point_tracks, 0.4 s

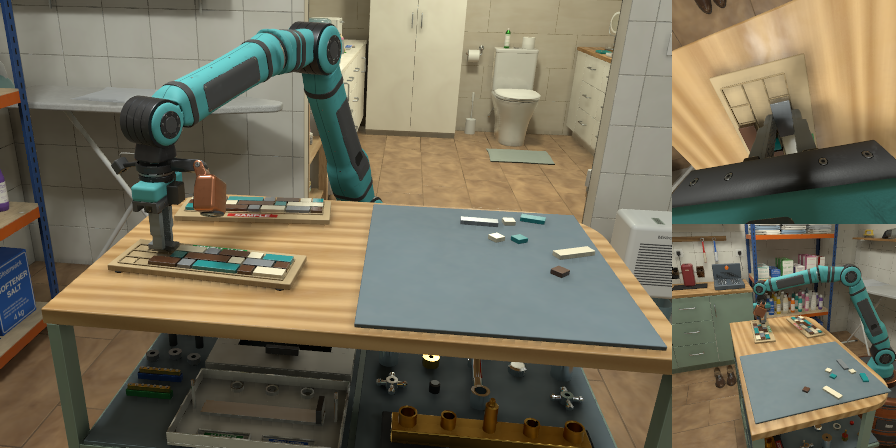R -326 28 1148, -2 93 37, 20 -36 91, 24. Camera 492, 2 -93 -37
0: (156.3, 177.2, 1.103)
1: (156.7, 242.6, 1.128)
2: (167.2, 233.7, 1.167)

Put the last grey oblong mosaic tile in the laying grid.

0: (156.4, 180.8, 1.105)
1: (159.7, 243.5, 1.141)
2: (164.5, 239.3, 1.159)
